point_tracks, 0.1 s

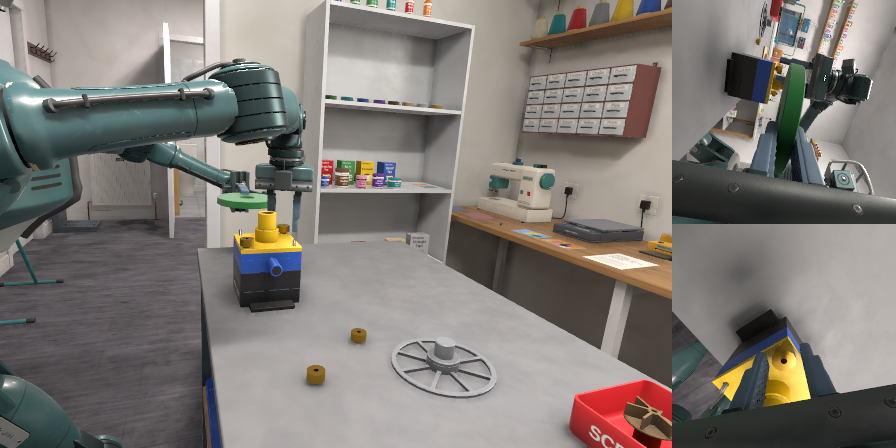R -106 2 835, -6 97 22, 100 5 4, 36. L -233 -69 1048, 34 22 -91, 7 -97 -21, 16. Base. Camera 323, 6 -97 -22
0: (284.6, 164.5, 0.809)
1: (268.8, 223.3, 0.834)
2: (296.3, 224.8, 0.836)
10: (237.4, 188.9, 1.158)
11: (243.6, 189.0, 1.044)
12: (243.2, 202.9, 1.052)
base: (0.000, 0.000, 0.000)

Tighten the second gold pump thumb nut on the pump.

0: (284.7, 164.9, 0.810)
1: (269.8, 225.2, 0.822)
2: (295.2, 223.6, 0.850)
10: (237.4, 189.0, 1.158)
11: (243.6, 189.4, 1.045)
12: (243.3, 202.5, 1.052)
